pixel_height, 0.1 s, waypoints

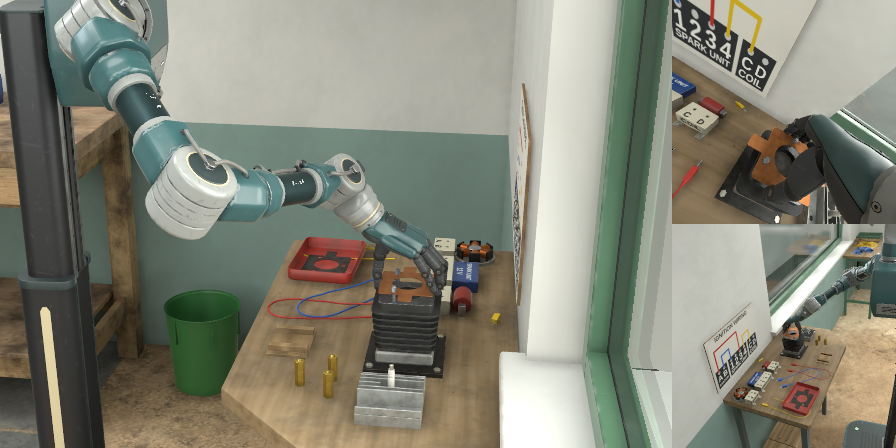R 121 696 1551, 8 99 12, 99 -6 -14, 83, tips 15 -1 124, 21 97 125, 4 95 125, -13 96 121, -27 93 108. Base. Camera 829, 0 36 93, 100 0 0

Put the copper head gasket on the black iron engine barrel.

R407282131500500500487t500500500i500500500l500500500 B500500500
